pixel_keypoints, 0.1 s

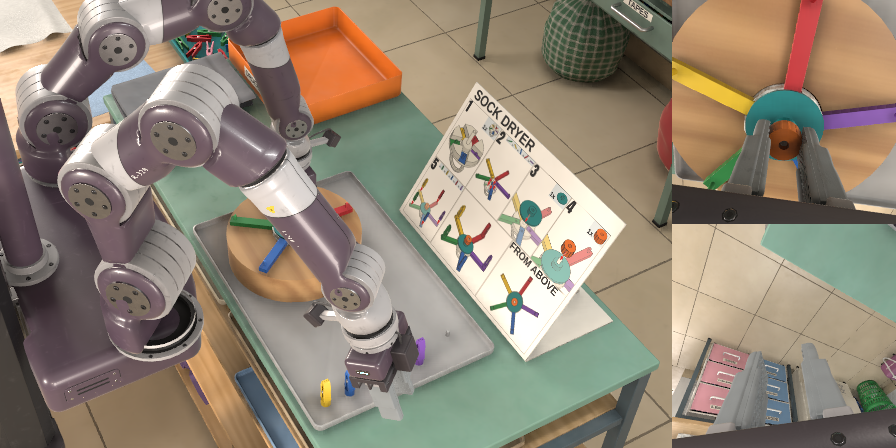R 79 229 1326, 26 74 62, 38 -67 64, 33. L -77 -20 1834, -1 71 71, 47 63 -62, 27. Base. Camera 2247, 1 -71 -71

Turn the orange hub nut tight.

R537666500 L456408500462491502452472499 B500500500
